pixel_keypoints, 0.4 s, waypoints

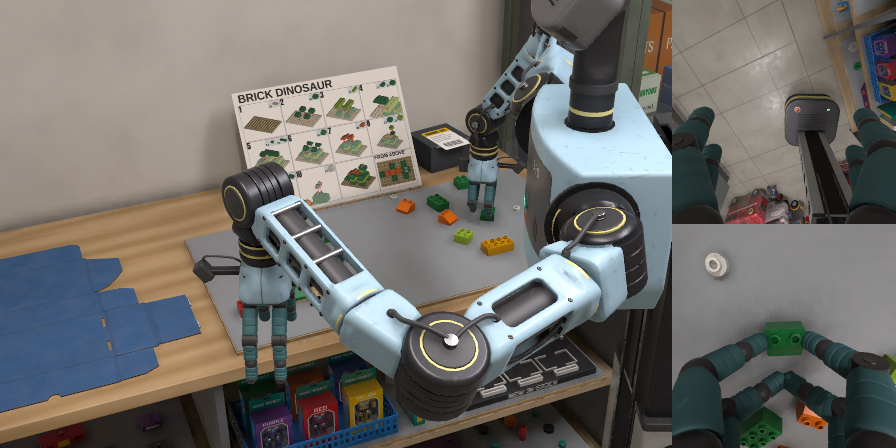R 331 -35 2027, 4 87 49, -26 48 -84, 24, tips 18 -19 130, 19 21 131, -19 5 125, -19 -5 125. L -85 156 1185, 4 87 49, 6 -49 87, 112, tips 19 66 131, 19 -66 131, -19 -66 131, -19 66 131. Base. Camera 1012, -4 -87 -49

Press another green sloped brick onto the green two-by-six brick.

R644398497643466494642474500t501532483i500455469m500471478r500528479 L427560499440632499428721499 B500500500
